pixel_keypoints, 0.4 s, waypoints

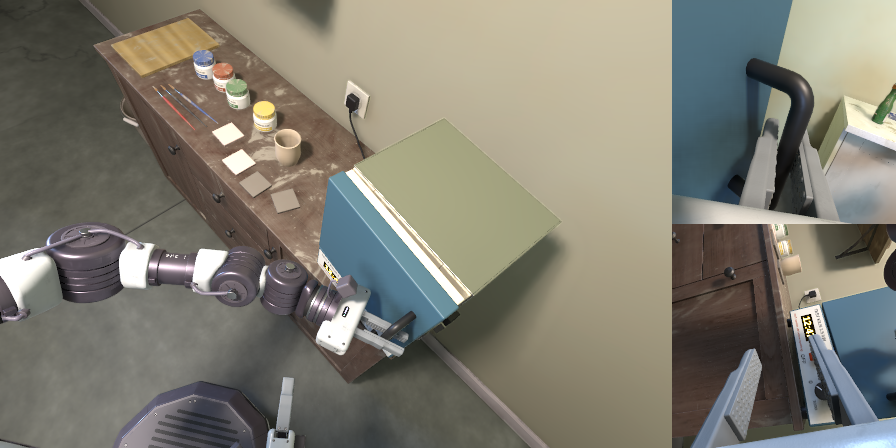R -96 323 705, 6 -83 55, 11 -55 -83, 50. L 115 200 559, 90 41 -13, -42 76 -50, 13. Camera 798, 11 -50 -86

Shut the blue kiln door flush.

R443836501452736501452728501 L503628508566686514570668502
